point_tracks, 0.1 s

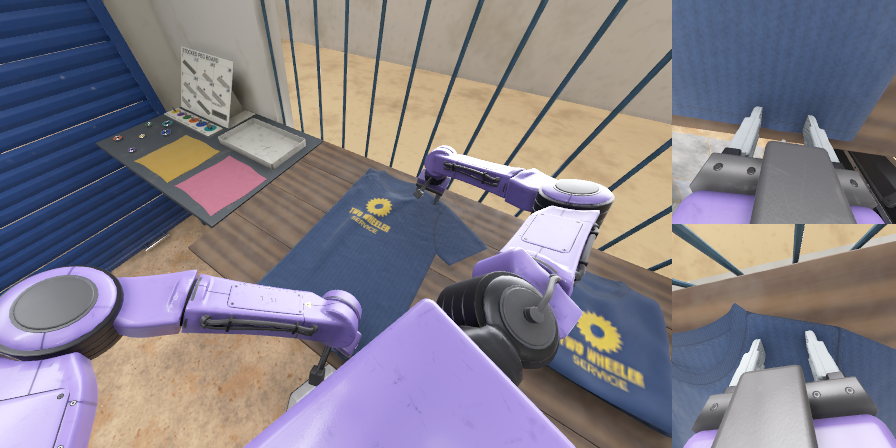R 349 -105 872, 17 40 90, 82 45 -35, 60. L 1 292 563, 0 62 79, 82 45 -35, 60. Base. Head -35 52. Camera 638, 0 -62 -79
0: (433.3, 177.1, 0.763)
1: (416.5, 191.2, 0.886)
2: (436.6, 199.7, 0.858)
10: (335.6, 329.5, 0.468)
11: (349.2, 352.1, 0.549)
12: (322.5, 331.5, 0.577)
base: (0.000, 0.000, 0.000)
head: (-0.611, 0.907)

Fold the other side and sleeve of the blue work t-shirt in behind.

0: (432.6, 177.8, 0.768)
1: (416.2, 191.9, 0.890)
2: (435.8, 200.2, 0.862)
10: (335.5, 328.9, 0.471)
11: (348.7, 351.3, 0.552)
12: (322.6, 331.2, 0.580)
